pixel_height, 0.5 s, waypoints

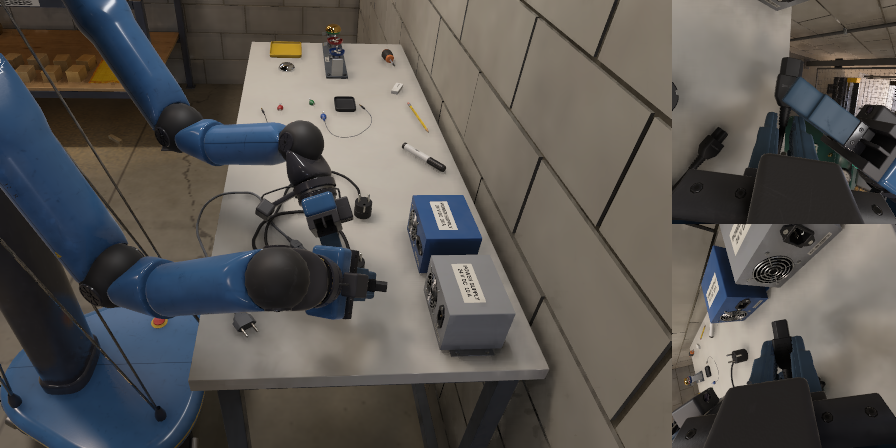R 66 556 530, 52 63 58, -9 71 -70, 19. L 30 555 549, 31 61 -73, -9 -74 -66, 16. Camera 646, 3 64 77, 100 -4 0

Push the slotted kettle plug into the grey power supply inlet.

R365285088493498500481 L326229125500500500534
